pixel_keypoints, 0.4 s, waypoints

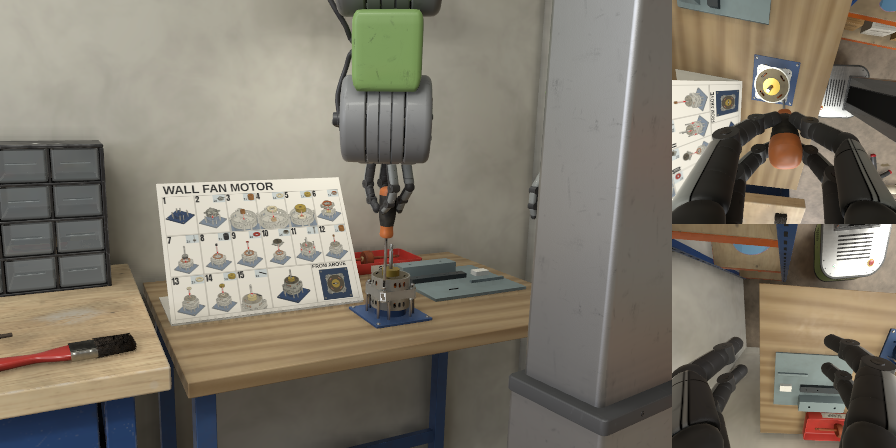R 490 -26 1317, -1 98 18, -87 8 -49, 90, tips 18 -53 146, 18 53 147, -18 53 147, -18 -53 147. L 101 -36 1176, -1 98 19, 53 17 -83, 7, tips 19 12 146, 18 -11 146, -18 -10 146, -18 12 146. Base. Camera 423, 1 -98 -19

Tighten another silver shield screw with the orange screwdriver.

R724399500738478501701483499t500500500i500500500m500501500r500500500 L552383501552476502549474499t499490496i503518492m503517492r503479490 B500500500
